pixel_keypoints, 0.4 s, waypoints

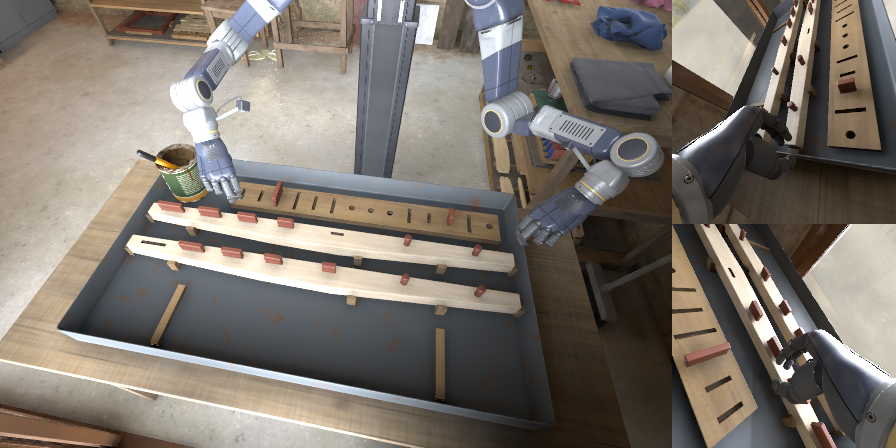R -259 -82 852, 0 62 78, 40 72 -57, 22, tips 15 28 124, 24 65 125, 7 65 125, -10 41 61, -22 40 57. L 437 26 763, -1 61 79, 92 -31 25, 21, tips 15 -29 124, 24 -65 125, 6 -65 125, -10 -40 66, -22 -39 60. Base. Camera 744, -1 -59 -80

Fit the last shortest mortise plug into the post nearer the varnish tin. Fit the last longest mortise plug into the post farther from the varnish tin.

R406383519413434512421443525t499501499i500500500m499500500r500500503l501500502 L676435547664486538645489547t500500500i500500500m499499500r499500500l500500500 B500500500
